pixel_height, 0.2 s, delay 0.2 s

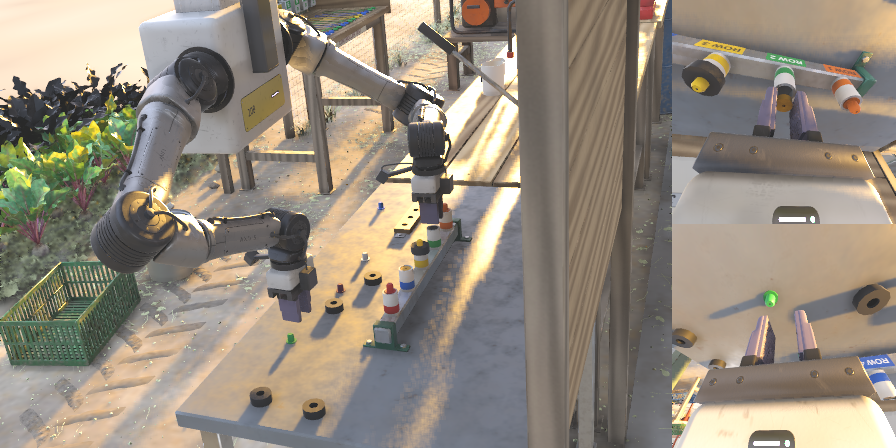R -168 774 1368, 0 100 0, 46 0 89, 28. L 124 712 1609, 0 100 0, 38 0 93, 20. Camera 837, -5 40 91, 99 12 0

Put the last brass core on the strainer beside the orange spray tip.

R286317056500490500500 L431214125500500500496
